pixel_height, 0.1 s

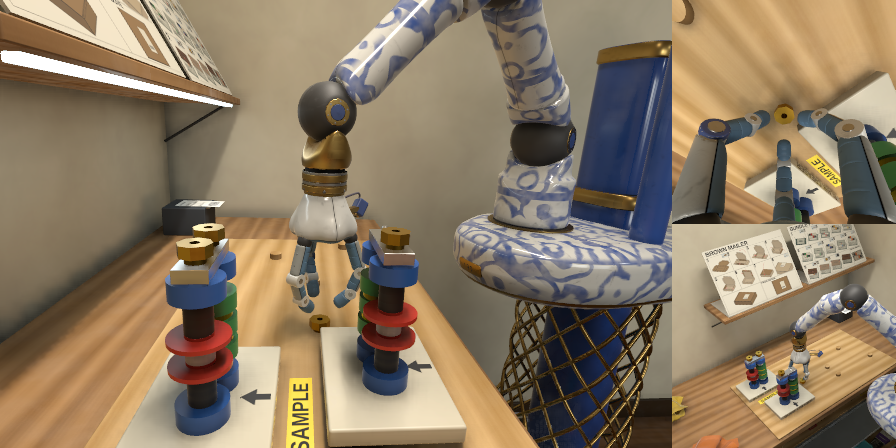R -13 238 522, -1 100 1, 41 1 -91, 37, tips 0 -27 146, 23 13 146, -23 13 147. Base. Camera 300, 1 25 97, 100 -4 0

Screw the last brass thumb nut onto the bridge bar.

R319306045t500500500i500500500m501500500 B500500500
